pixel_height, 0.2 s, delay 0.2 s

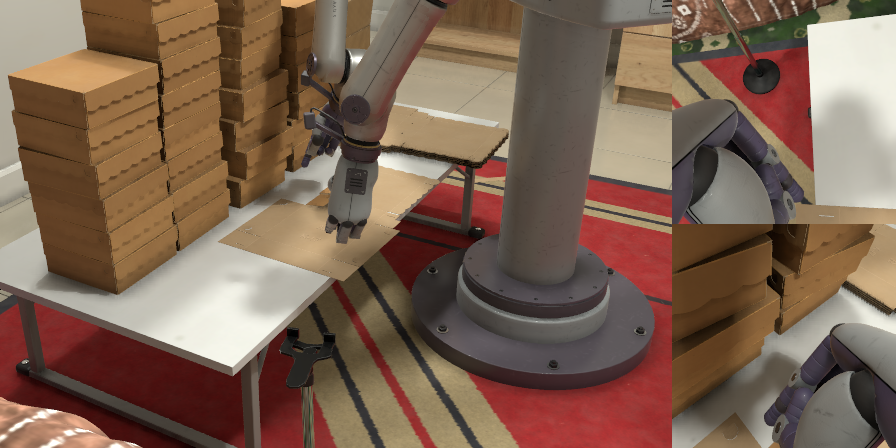R -52 735 1665, -41 87 -26, 4 30 95, 0, tips 23 49 88, 22 52 137, 6 36 99, -11 31 89. L 0 700 1312, -16 83 53, 4 -53 85, 0, tips 23 -48 88, 22 -52 137, 6 -36 99, -11 -31 89. Camera 822, 0 47 88, 100 -1 0

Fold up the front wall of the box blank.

R306181045492521486500t499500500i500500500m500500500r500500500 L336262057513506484500t500500500i500500500m500500500r500500500
